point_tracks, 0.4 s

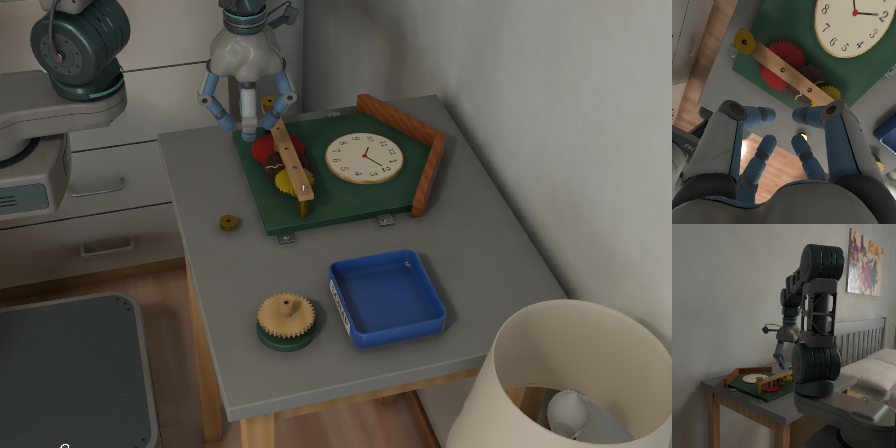R -131 -155 1393, -4 74 67, 12 67 -73, 38, tips 0 -28 157, 28 0 157, 0 28 157, -28 0 157. Base. Camera 937, 4 -74 -67
0: (244.9, 48.4, 1.313)
1: (245.9, 107.2, 1.414)
2: (247.9, 130.0, 1.372)
3: (0.000, -0.028, 0.157)
4: (0.028, 0.000, 0.157)
5: (0.000, 0.028, 0.157)
6: (-0.028, 0.000, 0.157)
base: (0.000, 0.000, 0.000)

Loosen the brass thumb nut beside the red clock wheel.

0: (264.3, 15.9, 1.384)
1: (275.0, 75.5, 1.484)
2: (255.3, 93.1, 1.446)
4: (0.029, 0.000, 0.157)
